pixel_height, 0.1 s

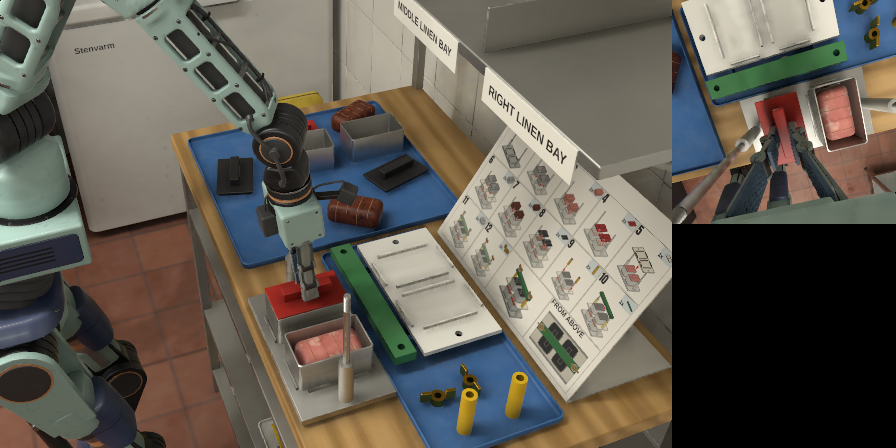R -46 872 913, 9 99 4, 36 0 -93, 17. Base. Camera 970, 0 64 77, 100 0 0

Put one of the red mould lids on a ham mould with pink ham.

R305282098500500500511 B500500500
